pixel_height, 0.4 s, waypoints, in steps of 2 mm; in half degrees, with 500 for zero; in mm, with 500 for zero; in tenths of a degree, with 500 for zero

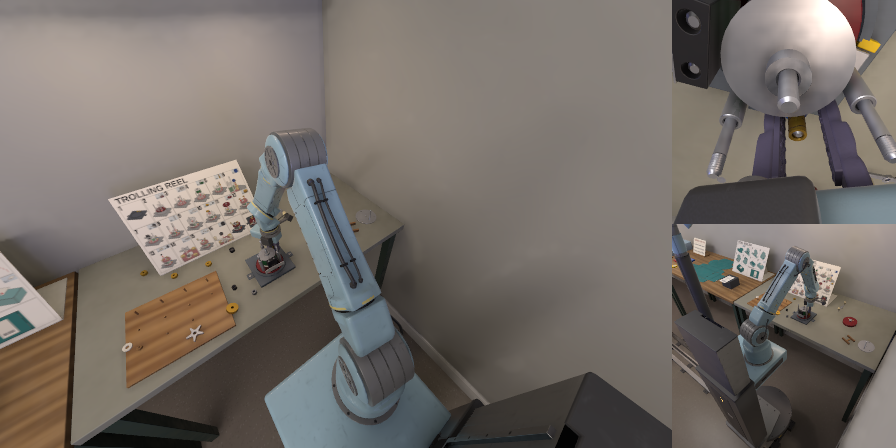R -225 651 538, 0 100 0, -94 0 34, 24. Base. Camera 1512, 0 70 71, 100 0 0

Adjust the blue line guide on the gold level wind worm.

R275247431500501501476 B500500500
